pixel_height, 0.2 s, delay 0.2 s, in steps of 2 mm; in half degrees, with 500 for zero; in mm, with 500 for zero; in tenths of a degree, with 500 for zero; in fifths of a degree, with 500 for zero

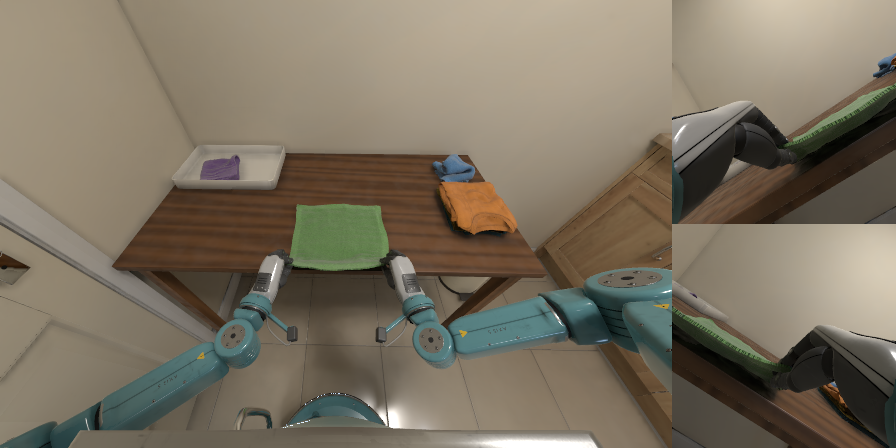R 128 512 311, -20 69 70, 0 -71 71, 0, tips 14 38 126, 20 52 126, 3 53 127. L -123 512 314, 21 69 70, 0 71 -70, 0, tips 13 -37 125, 17 -51 126, 4 -50 126. Base. Head 0 49. Camera 1353, 0 75 66, 100 0 0

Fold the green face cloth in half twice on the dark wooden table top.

R385250437472499500500t503525490i500484493m501490495 L288249437472500500500t504474490i503517494m501508496 E501500
